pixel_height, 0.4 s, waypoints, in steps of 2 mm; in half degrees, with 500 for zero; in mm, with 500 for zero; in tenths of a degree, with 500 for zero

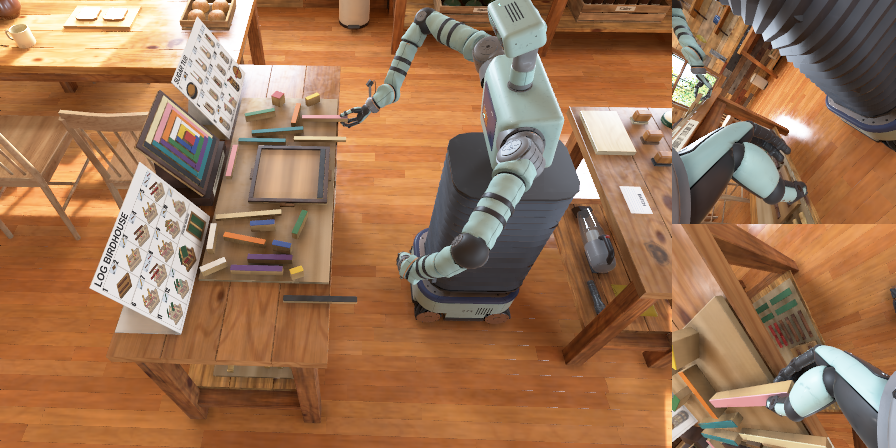R 17 1222 1433, -98 1 -22, 0 100 3, 14, tips 12 25 104, 18 51 105, 2 52 105. L 220 1404 846, -14 99 4, -2 4 -100, 39, tips 12 -13 104, 18 -65 106, 3 -65 106. Base. Camera 2048, -1 80 60, 100 1 0

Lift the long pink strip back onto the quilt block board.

R341118411500500500486t501518494i499488496m501494497 L401269322500500500499t500499500 B500500500
